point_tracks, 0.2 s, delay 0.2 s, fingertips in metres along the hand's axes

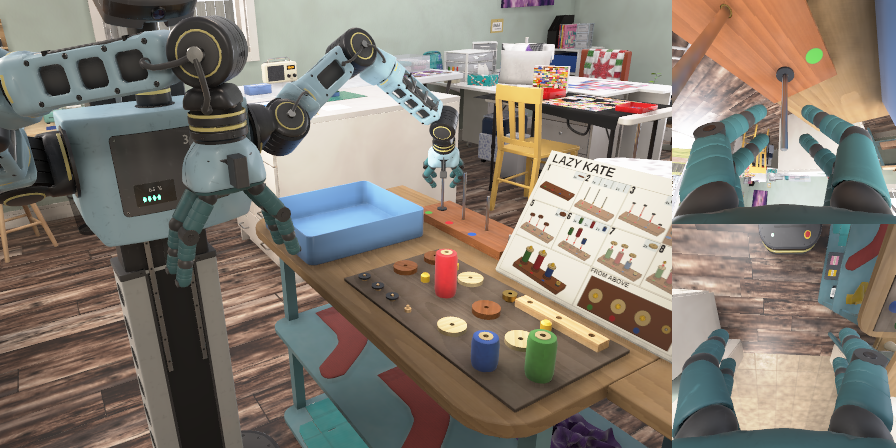R -116 33 614, 4 93 37, 85 -23 48, 112, tips 19 -66 131, 19 66 131, -19 66 131, -19 -66 131. L 306 -129 1532, 15 57 81, -98 -2 20, 35, tips 18 26 131, 19 -26 131, -19 -25 131, -19 26 131. Base. Camera 1408, -5 -93 -37
0: (220.6, 149.4, 0.569)
1: (176.7, 267.6, 0.582)
2: (284.9, 237.8, 0.645)
3 thumb: (0.019, -0.066, 0.131)
4 index: (0.019, 0.066, 0.131)
5 middle: (-0.019, 0.066, 0.131)
6 ring: (-0.019, -0.066, 0.131)
10: (442.7, 149.5, 1.435)
11: (432.4, 178.0, 1.538)
12: (452.1, 178.1, 1.527)
13 thumb: (0.018, 0.026, 0.131)
14 index: (0.019, -0.026, 0.131)
15 middle: (-0.019, -0.025, 0.131)
16 ring: (-0.019, 0.026, 0.131)
base: (0.000, 0.000, 0.000)

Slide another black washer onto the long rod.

0: (220.4, 149.4, 0.569)
1: (176.8, 267.6, 0.582)
2: (285.0, 237.6, 0.645)
10: (441.6, 127.5, 1.348)
11: (428.5, 159.6, 1.449)
12: (449.3, 159.1, 1.443)
